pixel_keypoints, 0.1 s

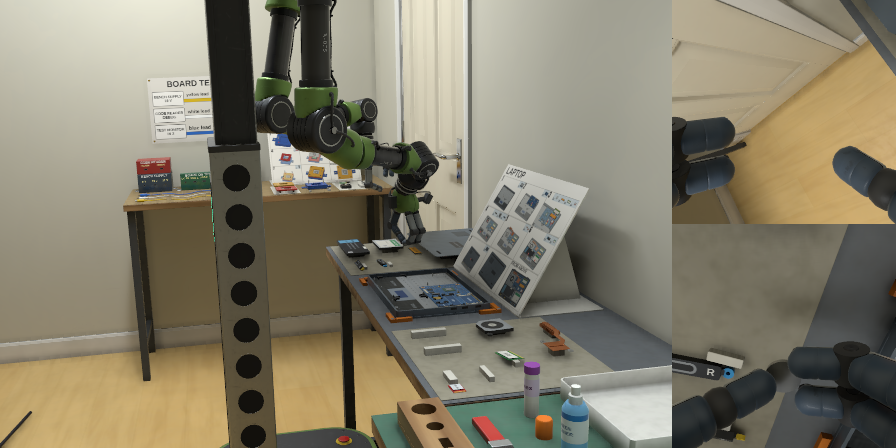R 183 54 1957, 6 98 19, 54 13 -83, 7, tips 0 -13 129, 12 11 131, -12 12 131. L 152 -126 2302, 48 71 52, -43 70 -57, 51, tips 0 35 131, 12 -33 132, -12 -33 132. Base. Camera 1327, -4 -98 -20

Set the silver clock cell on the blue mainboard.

R573468469571536467577537471t500503498i500498499m500497499 L530394500544447501551427499t500499501i500500500m500500500 B500500500
